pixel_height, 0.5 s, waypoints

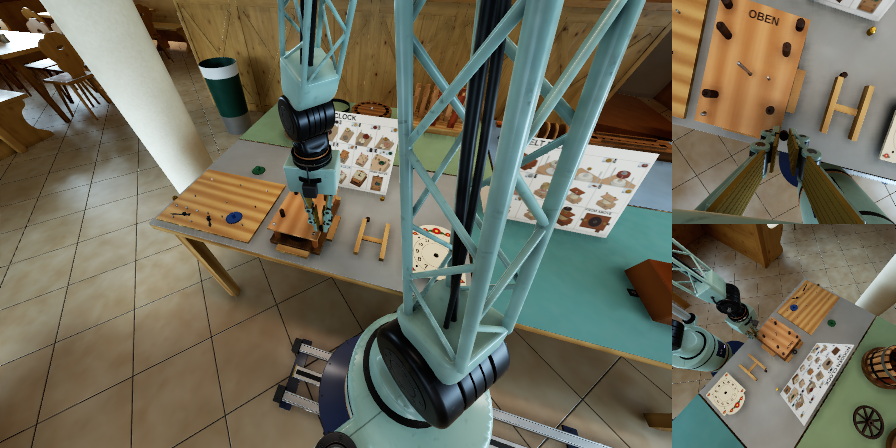R -47 539 447, 3 100 1, 99 -3 -15, 16. Base. Head -30 50. Camera 671, 0 77 64, 100 0 0

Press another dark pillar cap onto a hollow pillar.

R312224124498500503492 B500500500
